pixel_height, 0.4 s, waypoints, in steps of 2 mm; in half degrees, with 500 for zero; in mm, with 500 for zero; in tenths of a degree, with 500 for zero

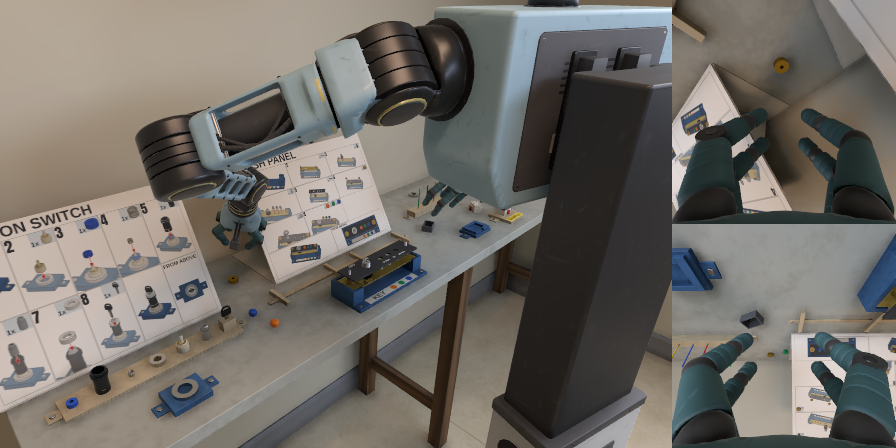R 279 503 1168, -38 84 39, -72 0 -70, 63, tips 18 -40 131, 19 40 131, -19 39 131, -19 -39 131. L -218 507 975, -22 80 55, -97 -23 -5, 34, tips 19 25 131, 19 -25 131, -19 -25 131, -19 25 131. Base. Camera 1454, 0 44 90, 100 -1 0

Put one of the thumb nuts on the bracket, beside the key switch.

R439202475500501500501t500500500i500500500m500500500r500499500 L231238467510482475501t500500500i500499500m500499500r500500500 B500500500
